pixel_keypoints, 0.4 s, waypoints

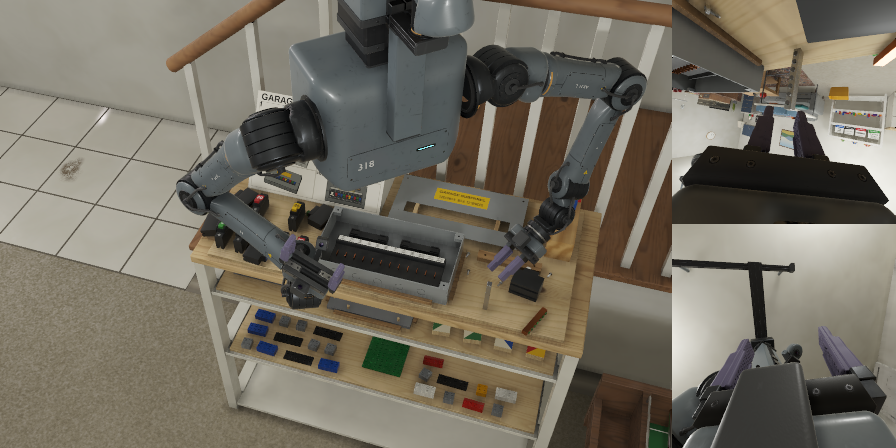R -41 62 1412, 13 -39 -91, 86 51 -10, 94. L 413 120 1941, -70 71 8, 55 60 -58, 30. Base. Camera 1625, -3 -69 -72

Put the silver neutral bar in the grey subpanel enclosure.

R471579500 L674502524666570515648560509 B500500500
